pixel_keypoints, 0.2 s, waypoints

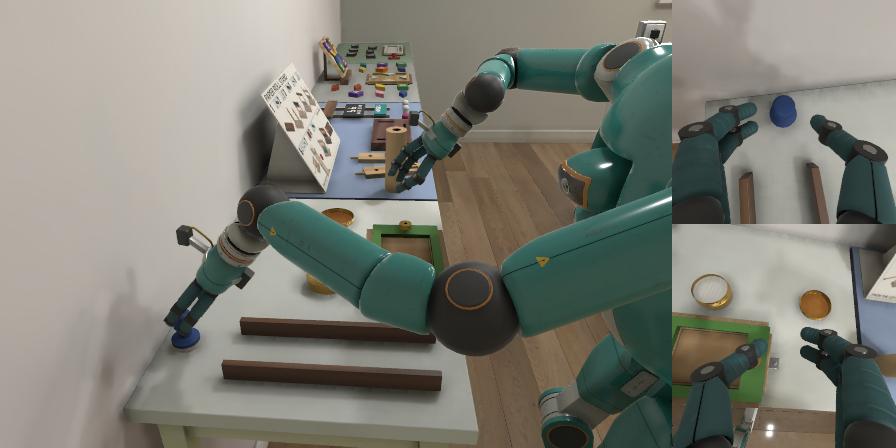R 134 -93 1033, -62 65 45, -3 -59 81, 36, tips 0 -27 145, 12 26 146, -12 26 147. L -227 132 781, -57 63 53, 27 -46 84, 59, tips 0 39 146, 12 -38 146, -12 -37 147. Base. Camera 563, -3 -88 -48

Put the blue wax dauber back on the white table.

R603370500564444497561421502t500500500i500500500m500501500 L399529471377577477349624470t500501500i500500500m500499500
